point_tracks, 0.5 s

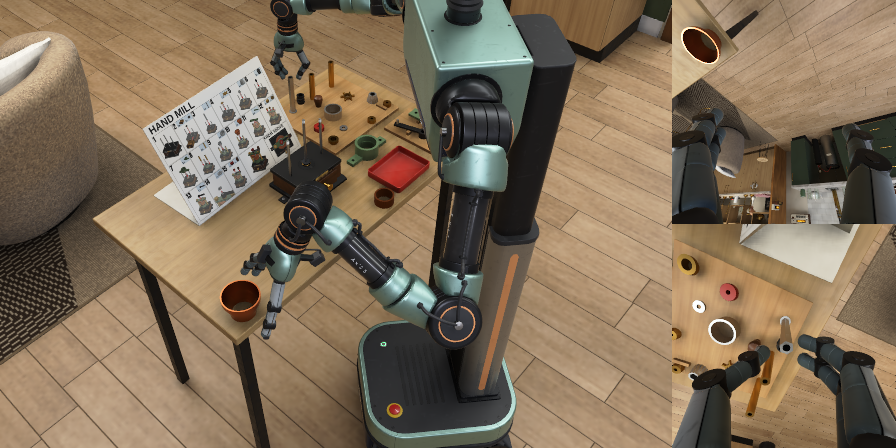R -136 -458 2121, 2 69 73, -96 -19 21, 30, tips 0 -24 146, 12 23 146, -12 23 146. L -143 138 1290, -41 71 57, 27 69 -67, 126, tips 0 75 145, 12 -74 147, -12 -74 147. Base. Camera 1382, -2 -69 -73
0: (287.5, 38.0, 2.034)
1: (298.0, 73.9, 2.116)
2: (282.6, 71.4, 2.126)
3: (0.000, -0.024, 0.146)
4: (0.012, 0.023, 0.146)
5: (-0.012, 0.023, 0.146)
10: (282.0, 253.4, 1.221)
11: (265.9, 329.2, 1.241)
12: (250.5, 268.6, 1.338)
13: (0.000, 0.075, 0.145)
14: (0.012, -0.074, 0.147)
15: (-0.012, -0.074, 0.147)
base: (0.000, 0.000, 0.000)

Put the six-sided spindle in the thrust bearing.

0: (288.1, 51.7, 2.065)
1: (297.4, 86.0, 2.149)
2: (284.4, 84.5, 2.156)
3: (0.000, -0.019, 0.146)
4: (0.012, 0.019, 0.146)
5: (-0.012, 0.018, 0.146)
10: (281.8, 253.5, 1.221)
11: (265.8, 329.2, 1.241)
12: (250.4, 268.6, 1.338)
